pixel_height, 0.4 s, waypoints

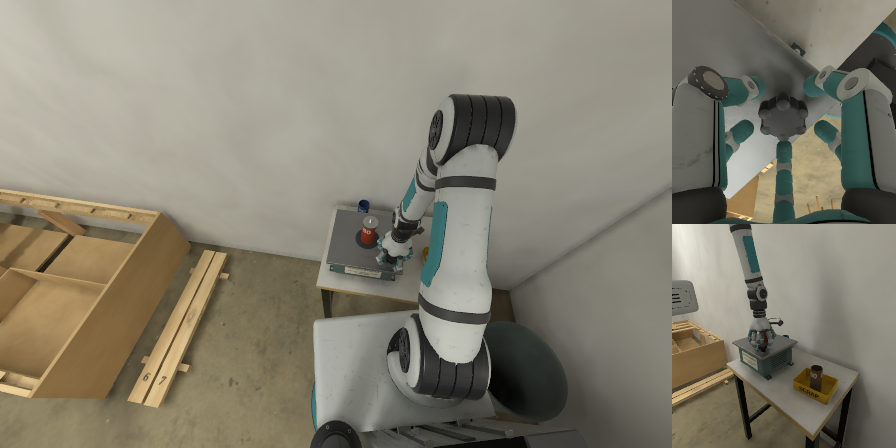R 215 879 454, 1 100 0, -45 0 -89, 65, tips 0 -40 146, 39 -13 147, 24 33 146, -24 33 147, -39 -13 147. Base. Camera 1061, 0 82 57, 100 0 0

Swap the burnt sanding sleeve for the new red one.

R391256182500500500476t500513500i487504500m492490500r508488500l513504500
